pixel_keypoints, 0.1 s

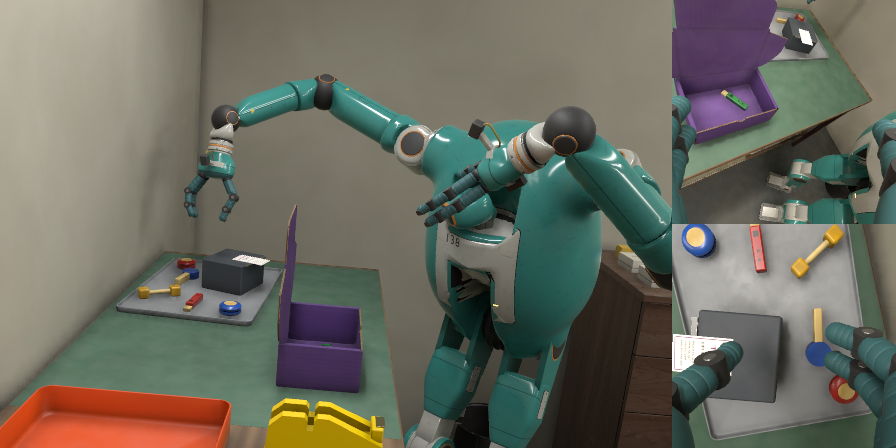R -309 -27 1625, -17 98 -10, -97 -14 20, 60, tips 0 -39 145, 12 38 147, -12 38 146. L 187 -51 1123, -62 34 71, 53 -49 70, 126, tips 0 75 145, 12 -74 147, -12 -74 147. Base. Camera 548, 8 -97 -22

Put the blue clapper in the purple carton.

R371427525378501524345493525t500499500i500502500m500502500 L667410500 B500500500
